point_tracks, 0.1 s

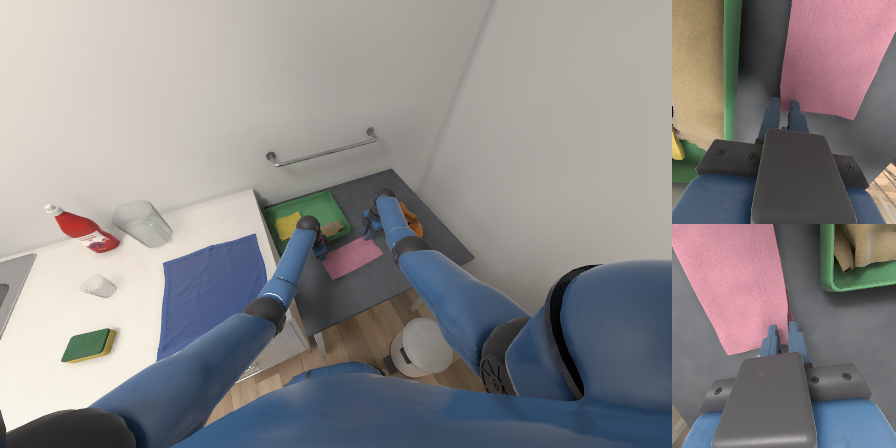R 134 51 990, -21 67 71, -45 -71 54, 16. L -60 132 931, 14 56 82, 45 70 -56, 16. Base. Head -10 52. Camera 1622, 0 -61 -79
0: (374.5, 215.7, 0.905)
1: (367.5, 237.7, 0.981)
2: (363.3, 231.7, 1.000)
10: (314.1, 240.5, 0.833)
11: (322.3, 258.2, 0.921)
12: (318.7, 251.5, 0.941)
base: (0.000, 0.000, 0.000)
head: (-0.176, 0.909)

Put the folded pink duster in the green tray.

0: (374.2, 215.0, 0.898)
1: (366.4, 235.5, 0.980)
2: (362.3, 229.2, 0.997)
10: (314.1, 239.6, 0.826)
11: (321.4, 255.9, 0.920)
12: (317.8, 248.9, 0.938)
